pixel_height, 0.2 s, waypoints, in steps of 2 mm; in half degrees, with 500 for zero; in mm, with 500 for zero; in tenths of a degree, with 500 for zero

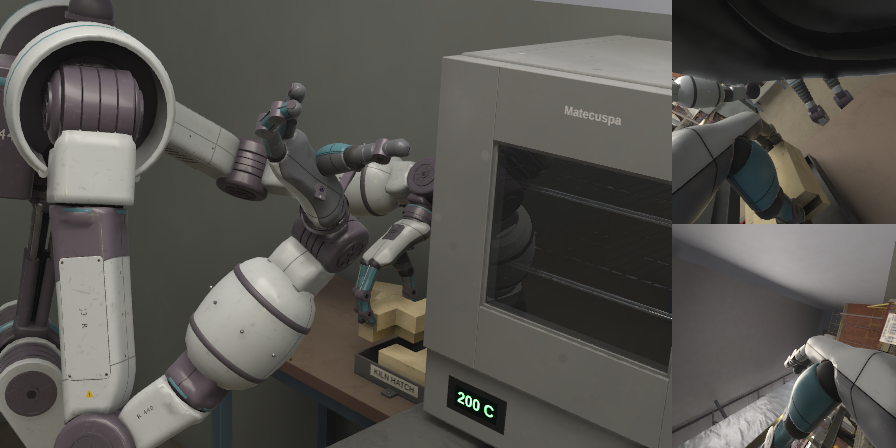R 19 232 1071, 50 -56 -67, -86 -43 -28, 119, tips 21 -14 152, 30 130 154, 6 130 155. L 122 708 1662, 10 99 -13, 78 0 63, 93, tips 21 -2 154, 30 -116 155, 6 -115 155. Base. Camera 1642, 1 31 95, 100 -3 0

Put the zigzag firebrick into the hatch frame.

R344125705t500500500i500500500m500500500 L387306467499499498485t501472500i499518500m500509499
